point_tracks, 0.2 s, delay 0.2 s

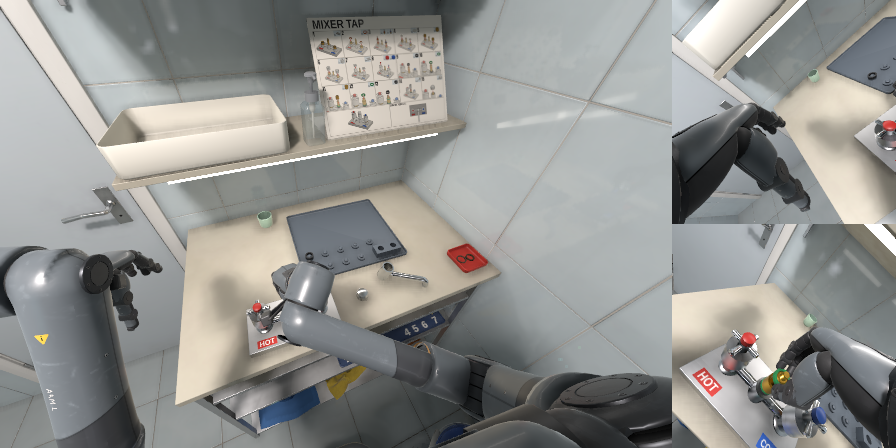R -121 188 619, -3 71 70, -55 -59 59, 20, tips 16 28 123, 25 65 124, 6 64 124, -13 42 57. L -368 131 461, 0 73 68, 26 65 -71, 96, tips 17 13 122, 29 -106 123, 6 -107 125, -18 -107 121. Base. Camera 682, 0 -73 -68
0: (281.5, 269.6, 0.536)
1: (291.1, 303.3, 0.608)
2: (284.1, 291.0, 0.631)
3: (0.016, 0.028, 0.123)
4: (0.025, 0.065, 0.124)
5: (0.006, 0.064, 0.124)
6: (-0.013, 0.042, 0.057)
10: (98.7, 250.7, 0.380)
11: (130.5, 321.2, 0.420)
12: (149.1, 268.3, 0.502)
13: (0.017, 0.013, 0.122)
14: (0.029, -0.106, 0.123)
15: (0.006, -0.107, 0.125)
16: (-0.018, -0.107, 0.121)
base: (0.000, 0.000, 0.000)

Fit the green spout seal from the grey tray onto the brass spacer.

0: (281.7, 270.6, 0.538)
1: (289.9, 301.8, 0.614)
2: (285.5, 293.9, 0.629)
3: (0.019, 0.050, 0.116)
4: (0.024, 0.053, 0.121)
5: (0.006, 0.054, 0.120)
6: (-0.013, 0.041, 0.057)
10: (99.2, 250.6, 0.380)
11: (130.9, 321.0, 0.421)
12: (149.4, 268.2, 0.503)
